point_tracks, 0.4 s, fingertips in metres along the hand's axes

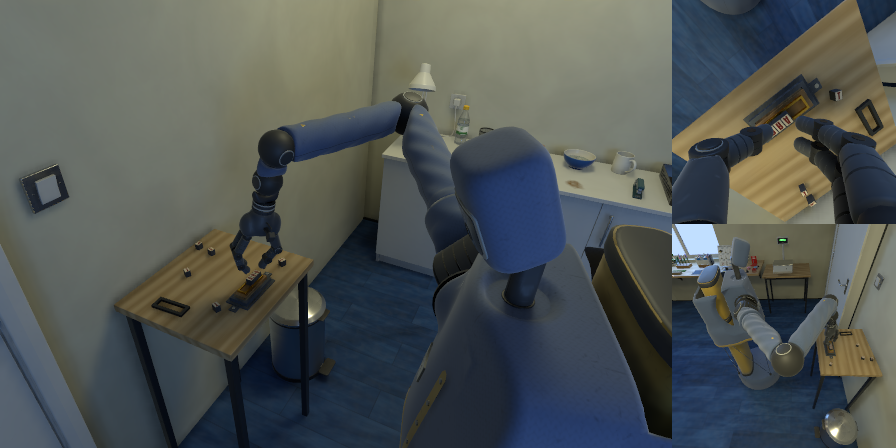R -231 110 1231, -23 83 51, -89 4 -46, 27, tips 0 -26 177, 15 24 178, -15 24 178. Base. Camera 1658, 2 -84 -54
0: (258.9, 226.7, 1.171)
1: (261.1, 261.3, 1.242)
2: (244.8, 262.7, 1.220)
3 thumb: (0.000, -0.026, 0.177)
4 index: (0.015, 0.024, 0.178)
5 middle: (-0.015, 0.024, 0.178)
base: (0.000, 0.000, 0.000)

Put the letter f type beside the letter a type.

0: (266.4, 225.8, 1.178)
1: (264.7, 252.7, 1.269)
2: (254.5, 261.2, 1.233)
5 middle: (-0.015, 0.025, 0.178)
